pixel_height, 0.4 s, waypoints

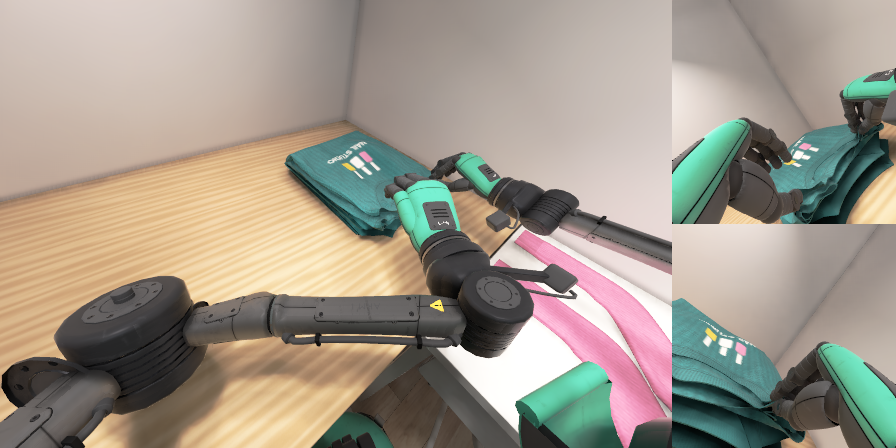R 262 296 451, -38 71 59, -37 -70 61, 0, tips 13 40 125, 21 49 125, 4 50 126, -12 47 121, -28 49 110. L 155 254 292, 0 71 70, 11 70 -71, 33, tips 15 -23 125, 21 -70 125, 4 -71 125, -13 -71 121, -27 -72 110. Base. Head -20 32. Camera 379, 6 72 69, 100 -9 0

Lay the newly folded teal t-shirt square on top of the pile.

R432181079503500502500t506531485i497482492m501490495r500500500l500501500 L410208125500500500499t500500500i500499500m500500500r500500500l499501500
